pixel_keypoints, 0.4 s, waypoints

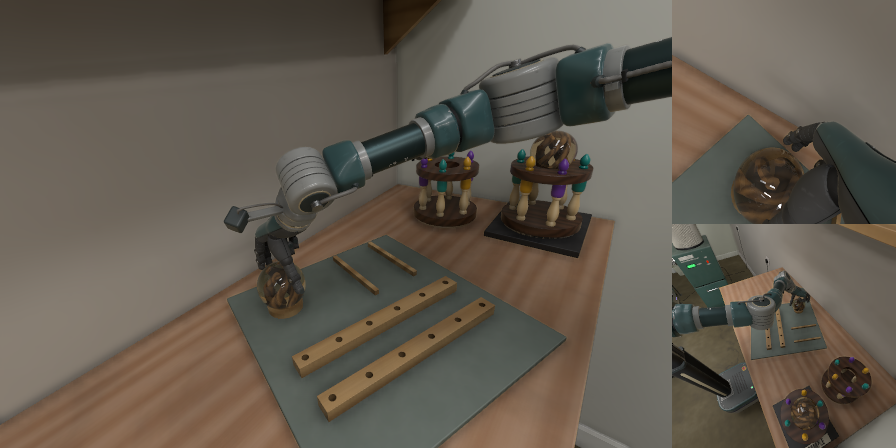R -102 92 598, 9 90 44, -64 -28 71, 96, tips 15 -13 123, 23 106 124, 6 106 125, -10 41 65, -22 39 59. Base. Camera 421, -9 -89 -44

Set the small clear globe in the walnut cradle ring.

R434497511463603511430565510t500500500i500500500m500500500r500500500l500500500 B500500500
